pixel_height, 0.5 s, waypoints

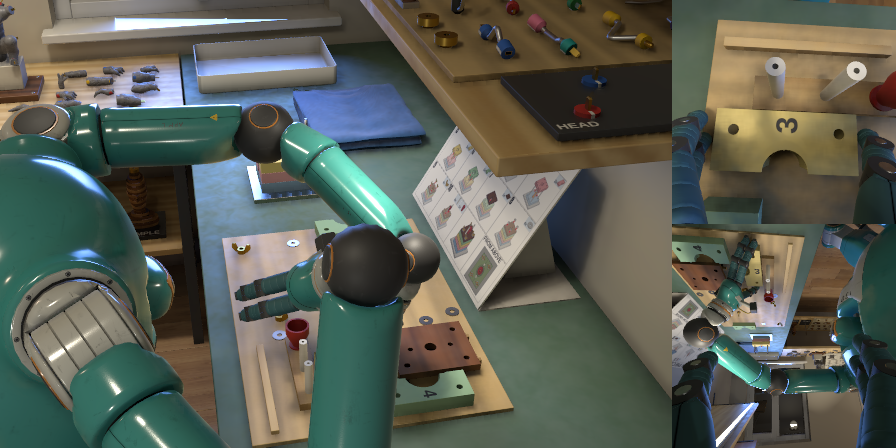R -31 545 753, -24 64 73, -95 1 -31, 126, tips 0 -75 146, 12 74 147, -12 74 147. L -2 848 945, -47 88 -9, -19 0 98, 126, tips 0 80 143, 12 -80 144, -12 -79 144. Base. Camera 877, 0 52 86, 100 0 0

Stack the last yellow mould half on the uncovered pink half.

R309290332t500500500i500500500m500500500 L335379029500500500500t500499501i500509503m500509503 B500500500
